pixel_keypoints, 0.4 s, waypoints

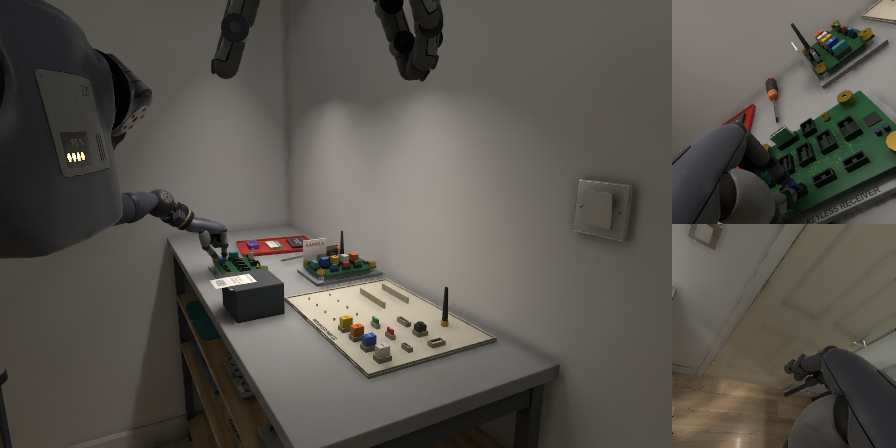R -10 -104 288, 0 98 22, 100 -2 6, 96, tips 15 -12 123, 21 106 124, 4 106 125, -13 107 122, -28 104 102. L -322 95 1277, 19 92 33, -83 33 -45, 0, tips 13 -42 123, 16 -56 127, 6 -45 63, -10 -43 56, -22 -41 51. Base. Camera 414, 0 -98 -21

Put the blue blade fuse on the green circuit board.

R482068501 L373490502380552499390547502t502499499i501508498m500501501r499500501l501500501 B500500500
